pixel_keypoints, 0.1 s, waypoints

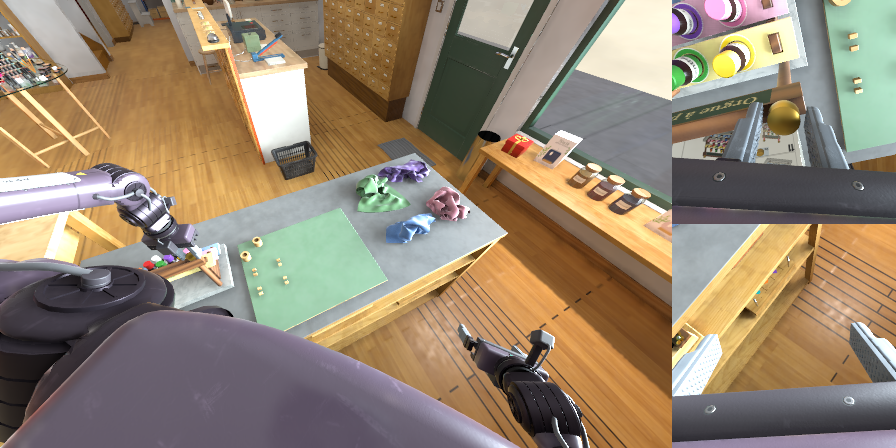R 369 283 543, 26 0 96, 91 32 -25, 110. L -437 93 671, 0 61 79, 100 -8 6, 35. Base. Camera 835, 0 -61 -79

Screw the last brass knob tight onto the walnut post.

R674719501 L330510500358542501351547499 B500500500
